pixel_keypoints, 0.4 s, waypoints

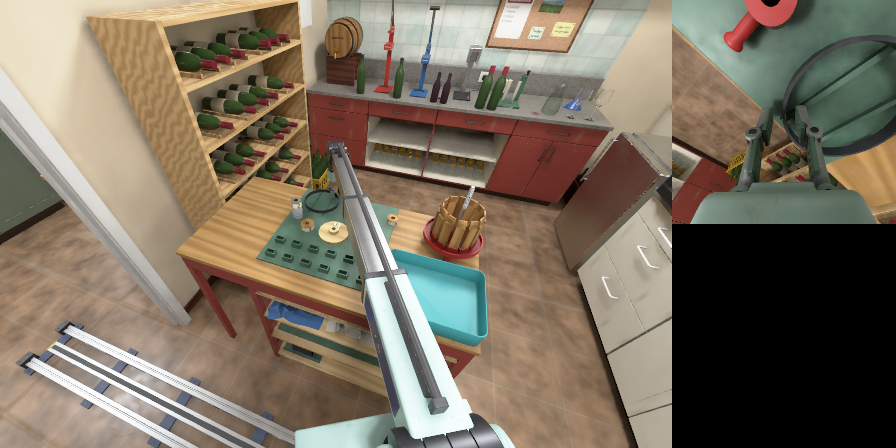R 1 -151 1306, 1 73 69, -85 37 -38, 30. Base. Camera 828, 0 -73 -69

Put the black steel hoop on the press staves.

R499422503503450503495455503 B500500500
